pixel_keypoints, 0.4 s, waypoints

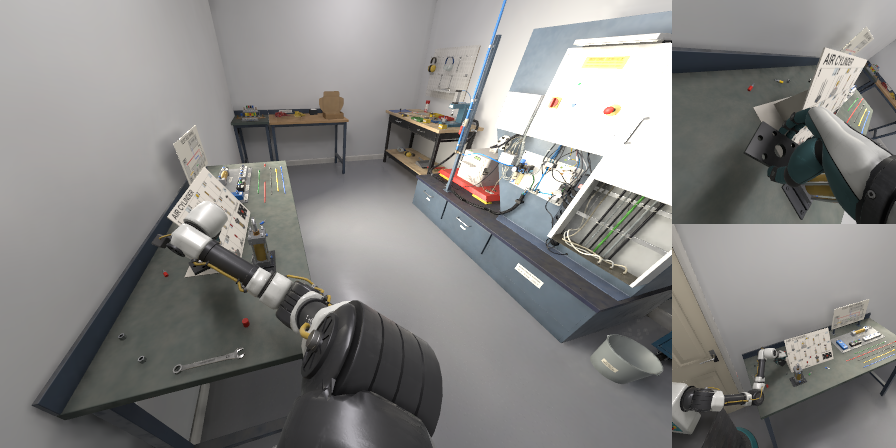R -403 109 705, -4 82 57, -70 -43 57, 52, tips 15 12 125, 23 79 126, 7 79 125, -10 42 56, -22 42 51. Base. Head -74 35. Camera 1510, 1 -82 -58

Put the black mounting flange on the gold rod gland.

R375450515393503531379497495t502530494i499484497m500485496r500500500l501499500 E500500
